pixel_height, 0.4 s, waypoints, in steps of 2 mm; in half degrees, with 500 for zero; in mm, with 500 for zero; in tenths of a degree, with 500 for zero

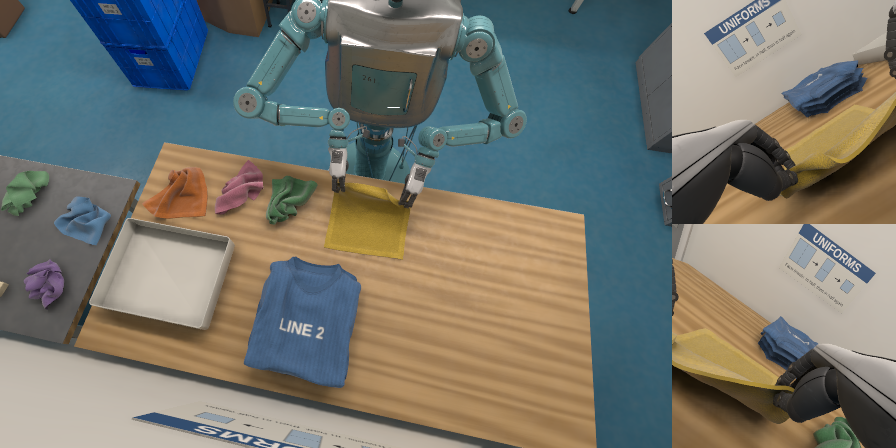R 11 1089 566, 9 96 -28, -23 -25 -94, 0, tips 15 47 122, 22 56 125, 3 55 123. L 216 1108 525, -24 95 -21, 14 25 96, 0, tips 17 -42 123, 21 -58 126, 3 -58 125. Base. Camera 1982, -1 93 37, 100 1 0

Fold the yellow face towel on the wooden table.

R342184443501500500500t506532480i497475487m501490496 L402197433501500500499t504465479i498529485m501514493
